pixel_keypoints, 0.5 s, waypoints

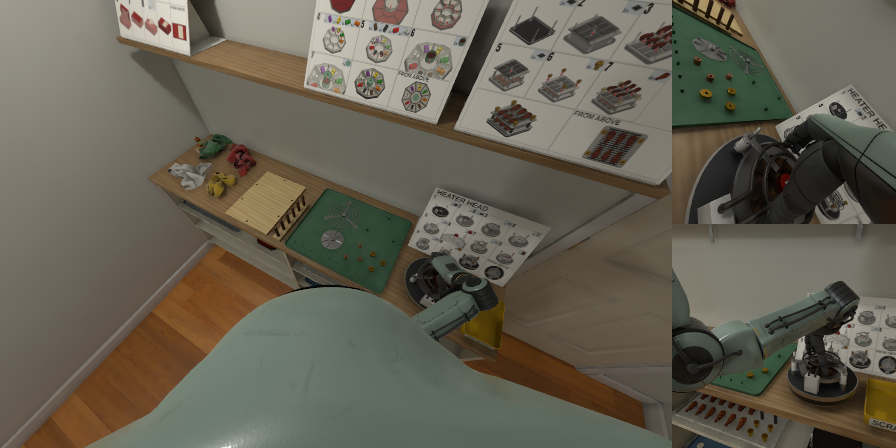R 384 206 869, 12 51 85, -11 -84 52, 108, tips 19 -8 149, 27 117 150, 5 120 150, -17 117 145. Base. Camera 1807, 0 -56 -83

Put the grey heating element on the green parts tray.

R607560491603598497593556488t501525504i499485502m500491501r501496501 B500500500
